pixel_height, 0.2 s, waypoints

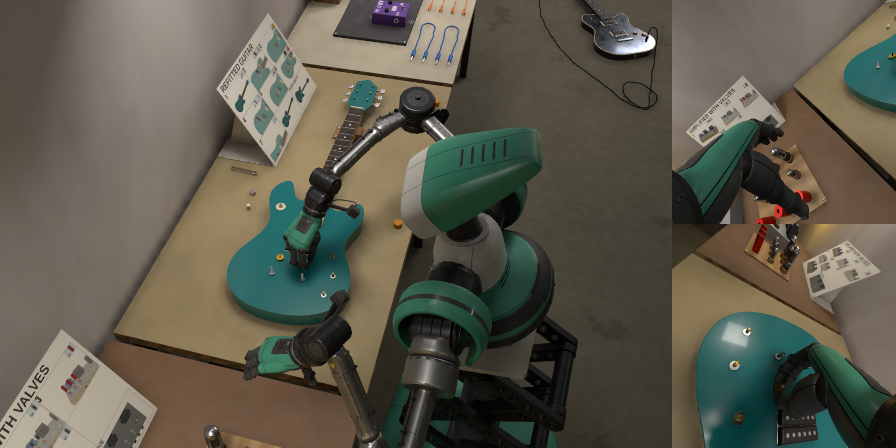R -112 1342 1108, -1 100 2, -62 1 -79, 10, tips 14 34 124, 24 59 125, 6 58 124, -10 40 58, -21 40 53. L -131 1142 667, 0 100 0, 93 0 -36, 96, tips 15 12 123, 21 -106 124, 4 -106 125, -13 -107 122, -28 -104 102. Base. Camera 1400, -2 74 68, 100 3 0

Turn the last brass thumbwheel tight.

R306260056499545501490t502508498i499498500m500497499r499501499l500501499 L283371258 B500500500
